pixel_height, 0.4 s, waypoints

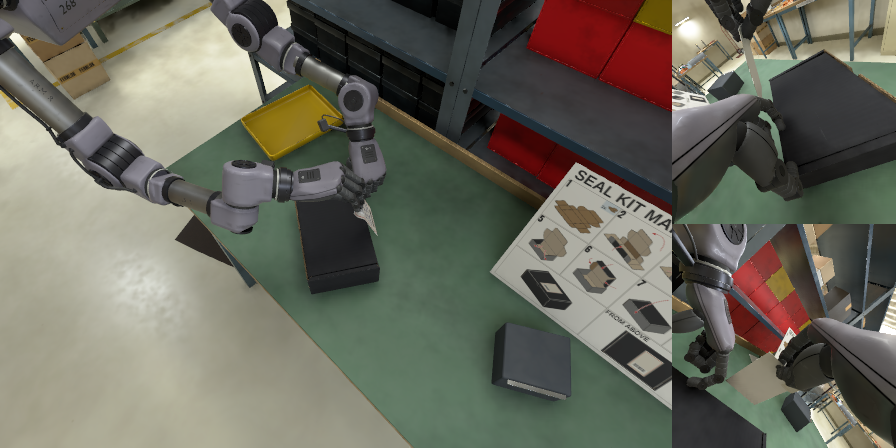R -4 634 449, 61 79 -8, 78 -58 23, 0, tips 15 48 122, 21 58 124, 5 57 124, -11 54 122, -30 55 109. L 3 762 557, -13 99 -4, -30 0 95, 31, tips 18 -14 108, 24 -78 110, 5 -44 74, -11 -40 66, -27 -37 60. Base. Camera 841, -5 85 52, 100 6 0

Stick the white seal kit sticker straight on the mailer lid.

R350200203499501500500t503518491i499489496m500491496r500500500l500500500 L354193071500499500501t496500502i500500501m500500500r500500500l500500500 B500500500
